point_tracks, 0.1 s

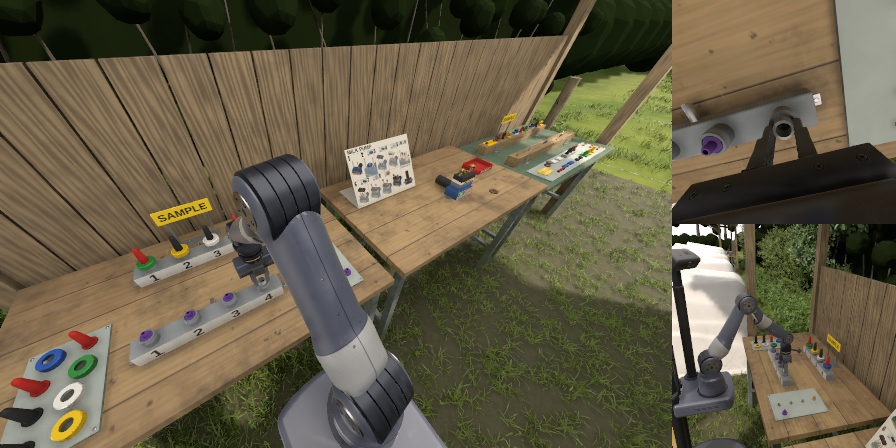R -247 184 744, 0 75 67, 84 -36 41, 27. Base. Camera 1579, 0 -74 -67
0: (251.7, 254.8, 0.664)
1: (253.6, 281.7, 0.734)
2: (267.5, 275.0, 0.753)
base: (0.000, 0.000, 0.000)

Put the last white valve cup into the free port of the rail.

0: (251.8, 254.8, 0.664)
1: (255.0, 281.0, 0.736)
2: (266.3, 275.6, 0.752)
